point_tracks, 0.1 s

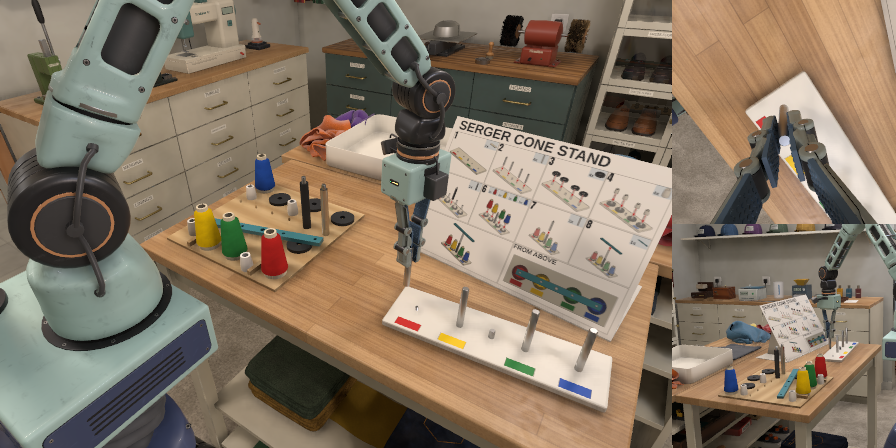R 126 49 774, 2 84 54, 77 -36 53, 10. Base. Camera 597, -3 -84 -54
0: (413.3, 190.2, 0.709)
1: (401.9, 254.7, 0.766)
2: (413.8, 247.8, 0.783)
base: (0.000, 0.000, 0.000)

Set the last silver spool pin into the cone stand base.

0: (423.7, 207.5, 0.707)
1: (415.9, 270.3, 0.765)
2: (420.5, 264.0, 0.779)
